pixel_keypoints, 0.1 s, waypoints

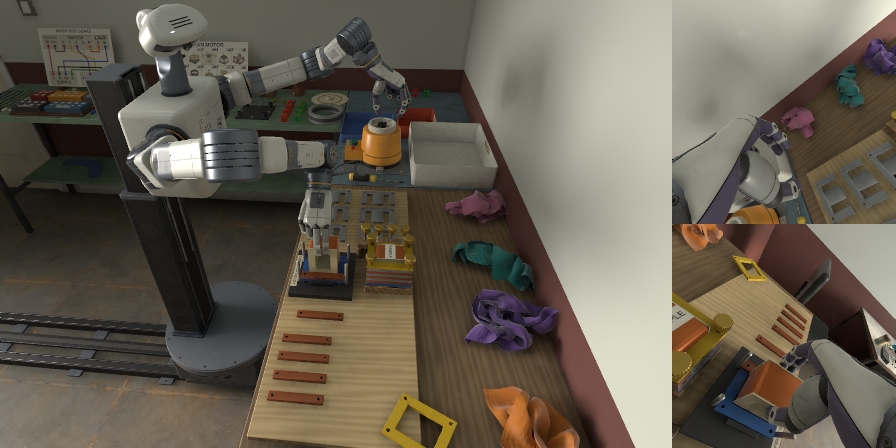R -31 48 1046, 2 79 61, -11 61 -79, 50, tips 16 15 124, 24 79 125, 7 80 125, -10 43 56, -22 41 51. L 152 -320 1171, 1 79 61, -99 -5 9, 42, tips 15 -18 124, 24 -75 125, 6 -75 125, -10 -40 66, -22 -39 60. Base. Camera 807, -2 -79 -61

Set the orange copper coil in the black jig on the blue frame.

R485469500489517495485537506t504537489i497479496m499480494r500500500l501500501 L555267500539331501564332500t500501500i500500500m501500500r500501500l500500500 B500500500
